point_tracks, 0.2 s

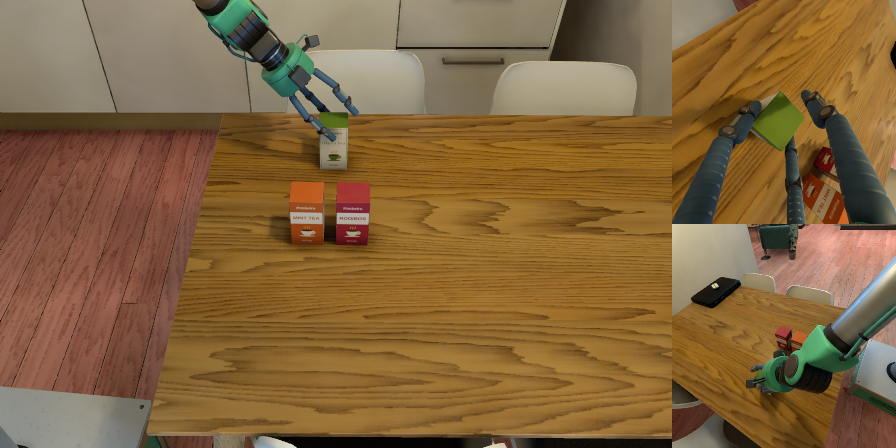R 5 -232 1325, 63 54 56, 78 -45 -44, 71. Camera 1640, 1 -71 -71
0: (301.8, 84.2, 1.258)
1: (321.6, 130.5, 1.345)
2: (352.9, 109.1, 1.305)

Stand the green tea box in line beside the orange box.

0: (299.3, 78.9, 1.248)
1: (319.7, 125.6, 1.334)
2: (350.5, 104.4, 1.295)
